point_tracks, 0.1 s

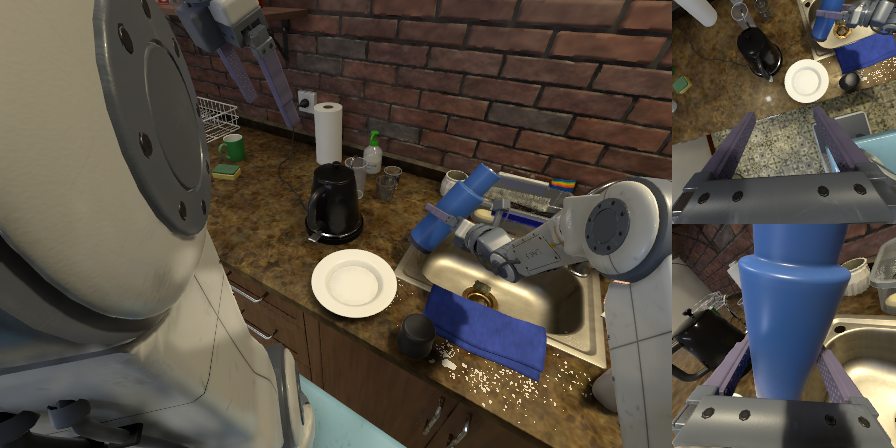R 273 -25 757, -24 -38 89, 84 37 39, 73. L -92 -164 398, 19 46 87, 72 53 -44, 80. Camera 621, 0 -76 -65
0: (470.7, 232.2, 0.650)
1: (427.4, 206.1, 0.739)
2: (452.7, 220.1, 0.776)
10: (221.1, 5.2, 0.294)
11: (291.7, 116.4, 0.376)
12: (246.1, 90.4, 0.420)

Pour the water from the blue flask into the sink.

0: (487.4, 248.5, 0.617)
1: (442.7, 217.0, 0.704)
2: (460.3, 235.1, 0.741)
10: (221.6, 5.9, 0.295)
11: (292.0, 116.7, 0.377)
12: (246.7, 90.6, 0.421)
